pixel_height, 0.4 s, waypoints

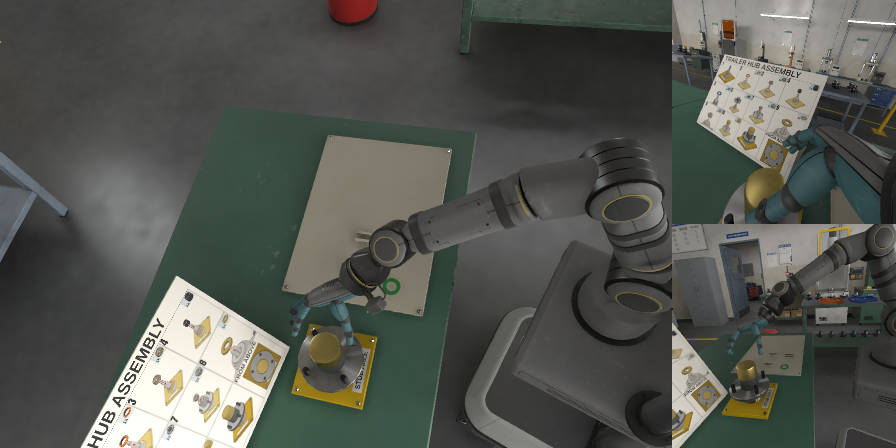R -149 893 267, -14 81 -56, -97 -2 22, 81, tips 14 -8 104, 20 88 104, 5 89 105. Base. Camera 1059, -12 88 47, 99 14 0

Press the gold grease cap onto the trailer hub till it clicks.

R320303233500500500499t499500500i500498501m500497500 B500500500
